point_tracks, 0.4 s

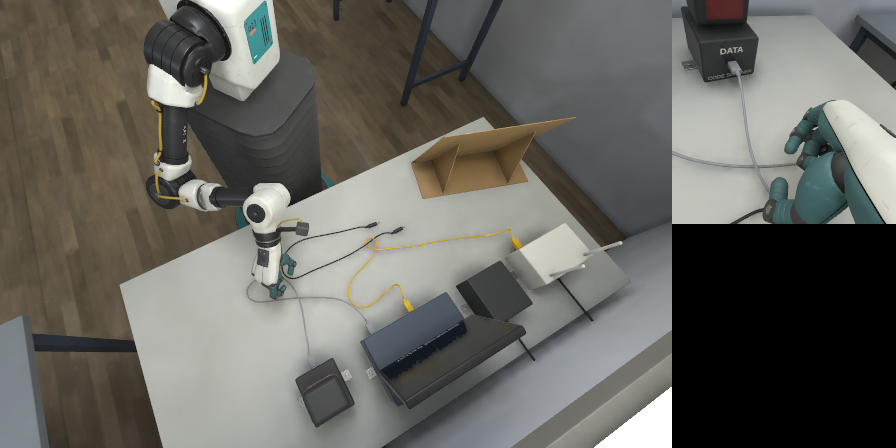R -124 150 806, 32 48 82, -36 86 -37, 15, tips 17 25 107, 17 66 108, 7 44 75, -10 40 66, -22 39 59. Base. Camera 1682, 1 -39 -92
0: (264.0, 263.3, 0.708)
1: (290.1, 274.5, 0.812)
2: (284.4, 287.1, 0.799)
3: (0.017, 0.025, 0.107)
4: (0.017, 0.066, 0.108)
5: (0.007, 0.044, 0.075)
6: (-0.010, 0.040, 0.066)
7: (-0.022, 0.039, 0.059)
base: (0.000, 0.000, 0.000)

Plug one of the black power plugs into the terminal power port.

0: (264.4, 257.4, 0.714)
1: (288.4, 269.9, 0.820)
2: (283.9, 281.5, 0.806)
3: (0.017, 0.027, 0.107)
4: (0.017, 0.067, 0.108)
5: (0.007, 0.044, 0.074)
